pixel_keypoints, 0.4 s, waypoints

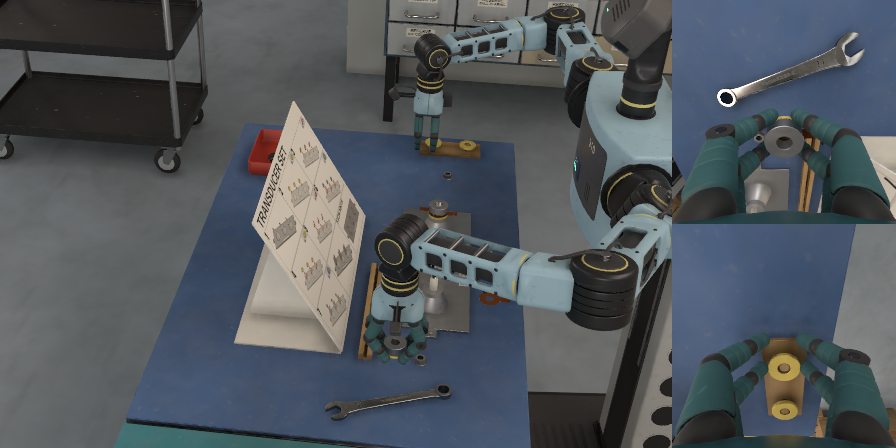R 209 -197 2253, -2 82 58, 11 -57 81, 27, tips 18 -22 131, 19 21 130, -19 26 131, -19 -26 131. L 97 207 1600, -2 82 58, -99 -8 9, 12, tips 19 14 129, 19 -14 130, -19 -16 130, -19 16 130. Base. Camera 1164, 2 -82 -58

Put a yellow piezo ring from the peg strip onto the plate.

R594270473590350472590333475t500499500i500503501m500495500r500505500 L561601499552684499564686500t499496498i500509497m500510496r500490496 B500500500
